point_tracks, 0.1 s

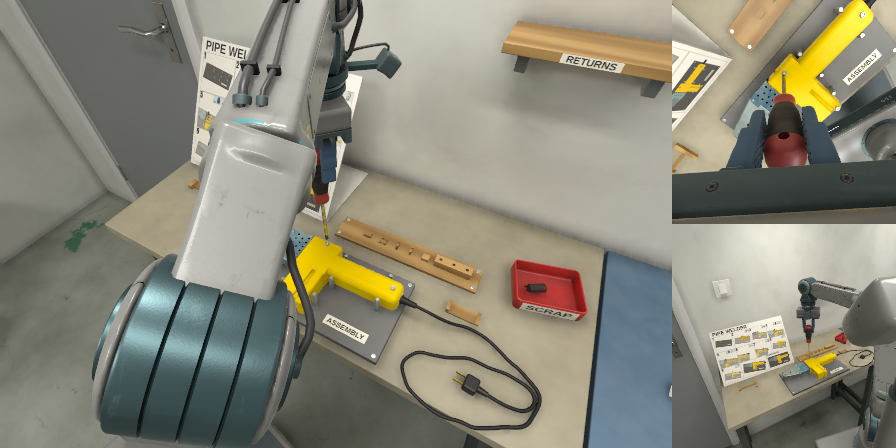R -17 -87 537, 2 67 74, 30 70 -65, 31. Camera 567, -3 -67 -74
0: (319.3, 88.8, 0.448)
1: (319.2, 155.1, 0.554)
2: (328.6, 175.5, 0.521)

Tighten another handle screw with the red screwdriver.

0: (319.6, 88.9, 0.448)
1: (320.2, 156.9, 0.550)
2: (328.0, 173.7, 0.524)
